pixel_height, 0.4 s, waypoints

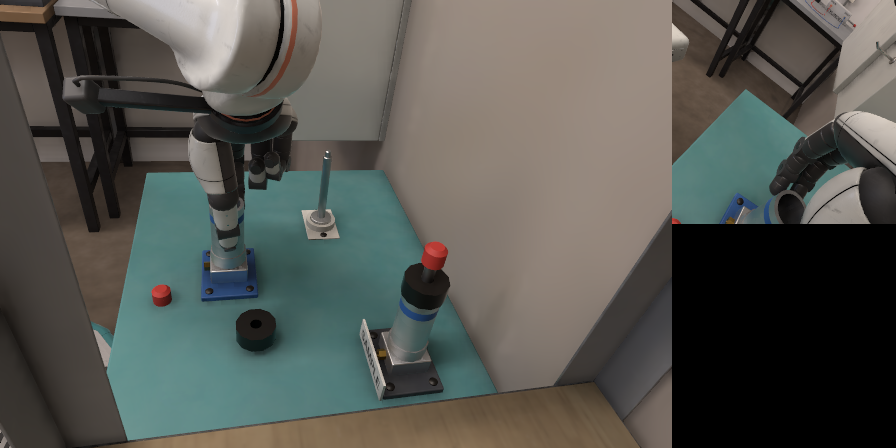R -92 351 452, 2 100 0, -20 0 98, 47, tips 21 32 176, 34 100 177, 9 101 178, -14 58 93, -30 56 84. Camera 450, 7 61 79, 99 -11 0

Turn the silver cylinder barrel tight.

R227216099500501501495t500504500i500497500m500494499r500499500l500500500
